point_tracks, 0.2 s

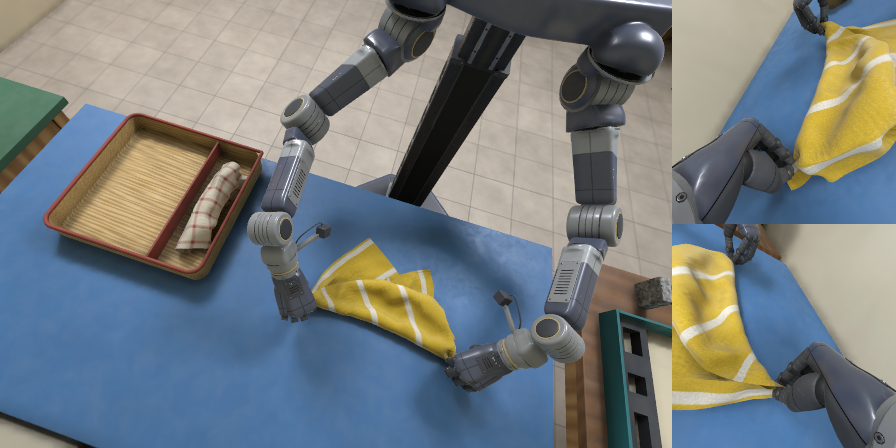R -77 193 762, -8 47 88, 44 81 -40, 0, tips 16 37 125, 21 51 126, 5 46 125, -13 47 122, -27 49 109. L 271 325 756, -14 45 88, 92 -28 29, 0, tips 14 -36 124, 21 -48 125, 5 -47 125, -13 -47 122, -28 -49 109. Base. Camera 817, 9 -44 -89
0: (301.4, 290.3, 0.657)
1: (300.5, 301.2, 0.766)
2: (303.8, 308.9, 0.758)
3: (0.016, 0.037, 0.125)
4: (0.021, 0.051, 0.126)
5: (0.005, 0.046, 0.125)
6: (-0.013, 0.047, 0.122)
7: (-0.027, 0.049, 0.109)
10: (478.7, 357.6, 0.650)
11: (454.7, 360.4, 0.759)
12: (447.8, 363.8, 0.753)
13: (0.014, -0.036, 0.124)
14: (0.021, -0.048, 0.125)
15: (0.005, -0.047, 0.125)
16: (-0.013, -0.047, 0.122)
17: (-0.028, -0.049, 0.109)
base: (0.000, 0.000, 0.000)

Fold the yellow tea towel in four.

0: (297.0, 296.3, 0.651)
1: (298.1, 309.2, 0.758)
2: (301.3, 317.1, 0.749)
3: (0.017, 0.056, 0.119)
4: (0.020, 0.040, 0.122)
5: (0.004, 0.043, 0.123)
10: (480.7, 369.3, 0.641)
11: (452.5, 372.5, 0.747)
12: (445.9, 376.2, 0.740)
13: (0.016, -0.048, 0.120)
14: (0.020, -0.039, 0.121)
15: (0.005, -0.044, 0.123)
